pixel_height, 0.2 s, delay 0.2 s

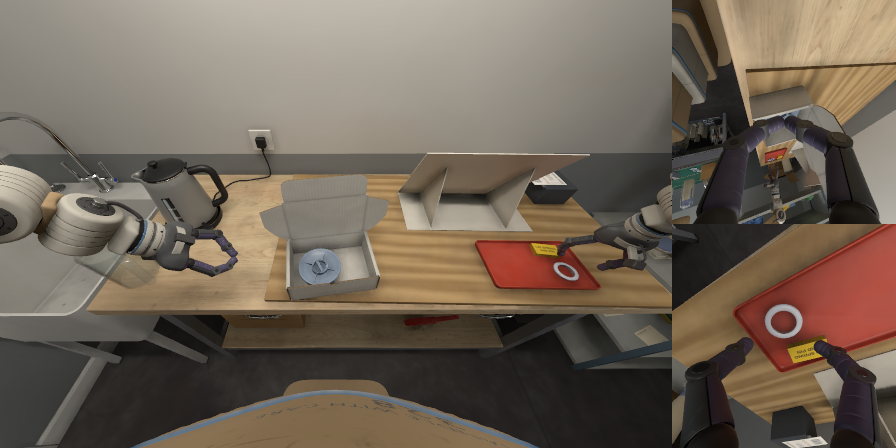R 656 507 327, 9 99 15, -87 0 50, 71, tips 0 -44 146, 0 44 147. L -234 425 279, 51 81 30, -16 -26 95, 0, tips 0 8 143, 0 -6 145. Base. Head 0 48. Camera 594, 0 75 67, 100 0 0

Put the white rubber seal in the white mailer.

R569267043500500500501i500500500 L231256169500500500500t500483491i500523485 E501499
